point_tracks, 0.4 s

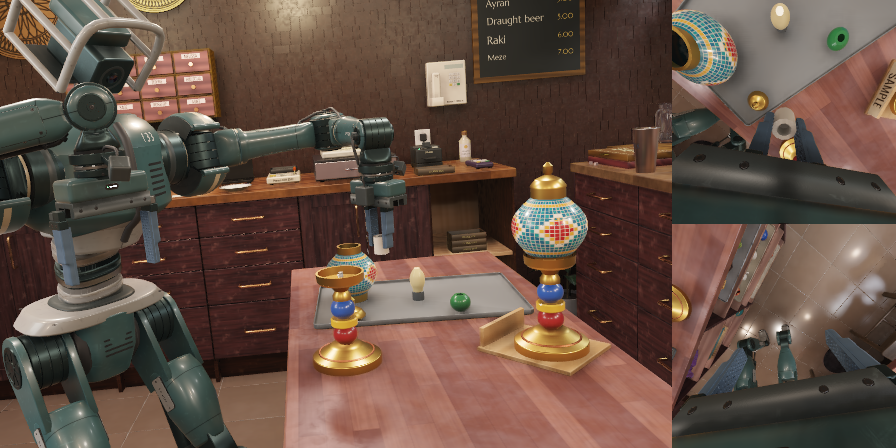R -300 55 832, 8 98 18, -64 19 -74, 110. L 88 33 1213, 8 98 20, 64 10 -76, 28. Base. Camera 430, -8 -98 -18
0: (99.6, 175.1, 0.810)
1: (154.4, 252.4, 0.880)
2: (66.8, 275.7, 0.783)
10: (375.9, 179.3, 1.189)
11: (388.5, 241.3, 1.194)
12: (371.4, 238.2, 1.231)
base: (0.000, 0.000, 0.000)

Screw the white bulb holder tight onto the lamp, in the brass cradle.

0: (99.6, 175.2, 0.810)
1: (154.5, 252.5, 0.880)
2: (67.0, 275.9, 0.783)
10: (359.3, 170.5, 1.096)
11: (371.0, 237.4, 1.105)
12: (356.8, 234.9, 1.134)
